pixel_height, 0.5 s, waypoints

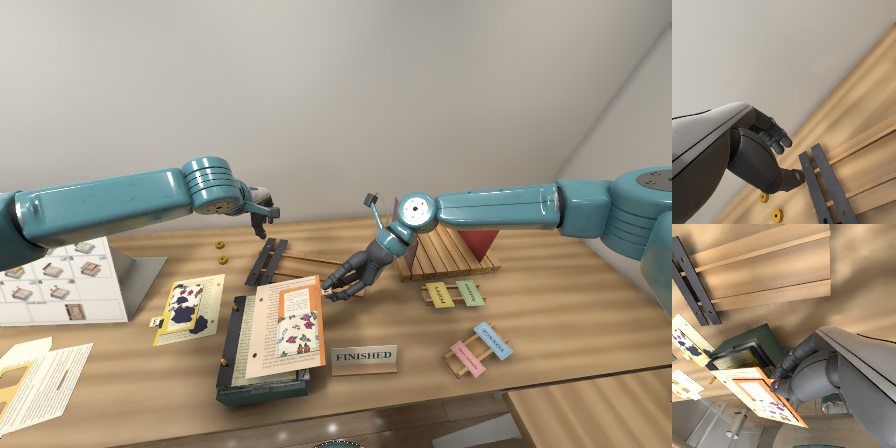R -16 410 252, -89 8 -46, 10 99 -2, 0, tips 15 41 124, 21 53 125, 4 54 125. L -168 395 405, -1 100 4, -2 4 -100, 35, tips 15 -22 125, 21 -71 126, 4 -72 126. Base. Head -7 44. Camera 550, 0 69 72, 100 0 0

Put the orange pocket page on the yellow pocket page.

R307288137497498504501t501511496i499492496m500495498 L264225154500500500501t500500500i500500500m500500500 B500500500
